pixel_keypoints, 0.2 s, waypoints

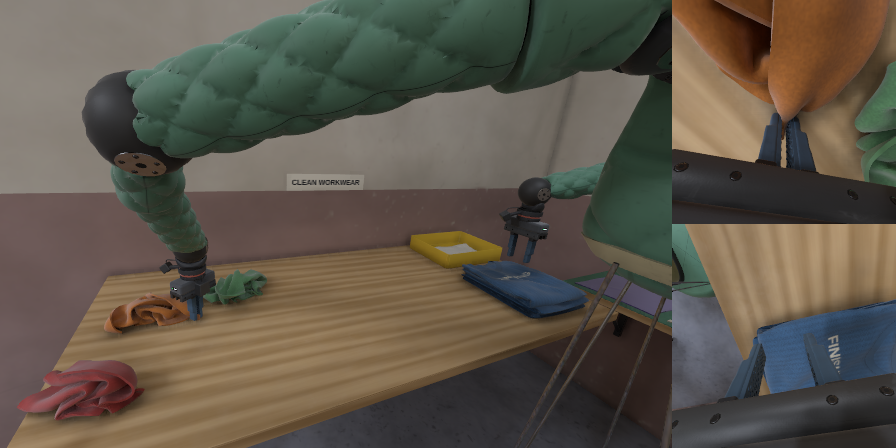R 590 102 969, -6 96 28, -40 -28 87, 45. L -399 258 857, -6 96 29, 45 -23 86, 7. Base. Camera 531, 7 -96 -28

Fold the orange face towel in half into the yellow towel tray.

R686487505687545505668535505 L354548476359605473354610481 B500501500
